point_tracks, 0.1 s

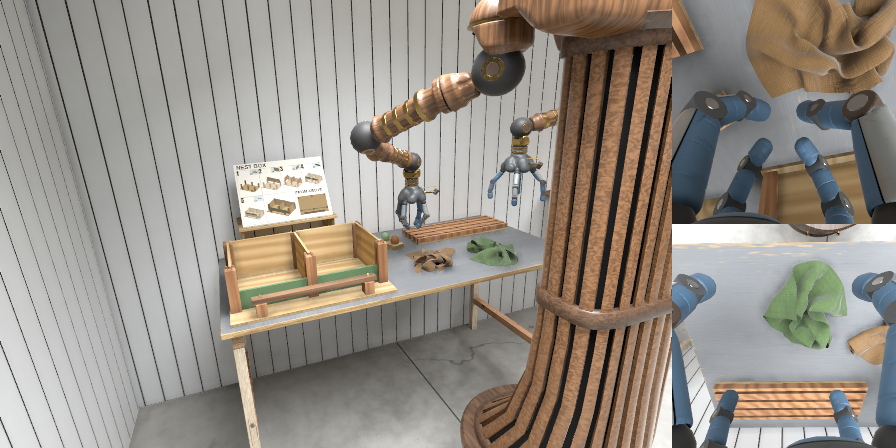R 764 -118 1577, 7 95 29, -88 -8 47, 180, tips 0 -99 179, 100 0 179, 0 100 179, -100 0 179. L 345 1 1688, 6 95 29, 74 15 -66, 45, tips 0 32 177, 33 0 177, 0 -33 177, -31 0 177. Base. Camera 683, -7 -95 -30
0: (517.2, 166.9, 1.542)
1: (541.8, 196.3, 1.531)
2: (489.7, 194.0, 1.624)
3: (0.000, -0.099, 0.179)
4: (0.100, 0.000, 0.179)
5: (0.000, 0.100, 0.179)
6: (-0.100, 0.000, 0.179)
10: (410.9, 197.4, 1.653)
11: (417.3, 224.3, 1.667)
12: (404.8, 222.1, 1.710)
13: (0.000, 0.032, 0.177)
14: (0.033, 0.000, 0.177)
15: (0.000, -0.033, 0.177)
16: (-0.031, 0.000, 0.177)
base: (0.000, 0.000, 0.000)

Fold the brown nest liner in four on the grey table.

0: (517.2, 166.9, 1.542)
1: (541.9, 196.3, 1.530)
2: (489.6, 194.0, 1.625)
3: (0.000, -0.100, 0.179)
4: (0.099, 0.000, 0.179)
5: (0.000, 0.099, 0.179)
10: (411.0, 198.5, 1.654)
11: (415.8, 225.3, 1.669)
12: (406.6, 223.0, 1.710)
13: (0.000, 0.026, 0.174)
14: (0.023, 0.000, 0.173)
15: (0.000, -0.023, 0.173)
16: (-0.022, 0.000, 0.173)
